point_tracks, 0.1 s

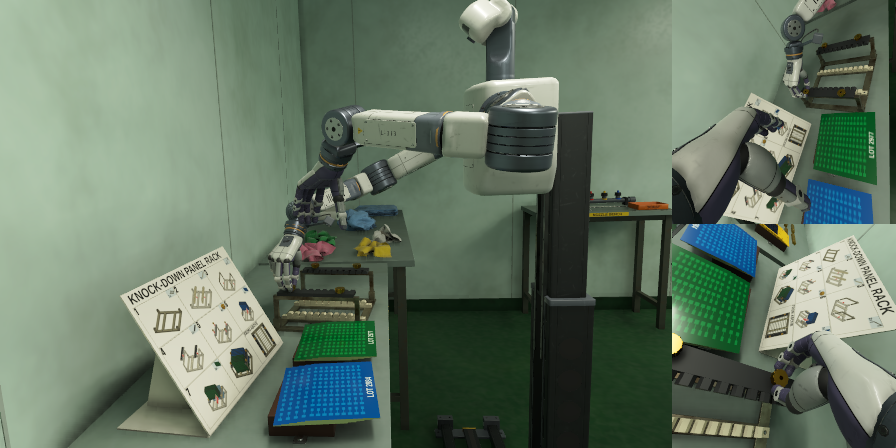R -126 170 1358, 5 98 17, -44 17 -88, 18, tips 14 31 124, 24 64 125, 6 64 124, -10 40 62, -21 39 56. L -19 -6 1038, 4 99 17, 57 11 -81, 96, tips 15 12 123, 21 -106 124, 4 -106 125, -13 -107 122, -28 -104 102. Base. Camera 1336, -5 -99 -16
0: (287.0, 241.8, 1.337)
1: (293.3, 281.9, 1.374)
2: (286.2, 285.8, 1.341)
3: (0.014, 0.031, 0.124)
4: (0.024, 0.064, 0.125)
5: (0.006, 0.064, 0.124)
6: (-0.010, 0.040, 0.062)
7: (-0.021, 0.039, 0.056)
10: (323.1, 163.6, 1.018)
11: (341.6, 223.2, 0.990)
12: (311.5, 217.4, 1.085)
13: (0.015, 0.012, 0.123)
14: (0.021, -0.106, 0.124)
15: (0.004, -0.106, 0.125)
16: (-0.013, -0.107, 0.122)
17: (-0.028, -0.104, 0.102)
base: (0.000, 0.000, 0.000)

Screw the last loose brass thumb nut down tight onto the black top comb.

0: (286.5, 241.8, 1.337)
1: (292.7, 282.9, 1.364)
2: (286.4, 284.9, 1.349)
3: (0.018, 0.055, 0.115)
4: (0.022, 0.050, 0.120)
5: (0.006, 0.054, 0.120)
6: (-0.010, 0.040, 0.060)
7: (-0.021, 0.039, 0.054)
10: (322.8, 163.9, 1.017)
11: (341.3, 223.6, 0.990)
12: (311.1, 217.7, 1.084)
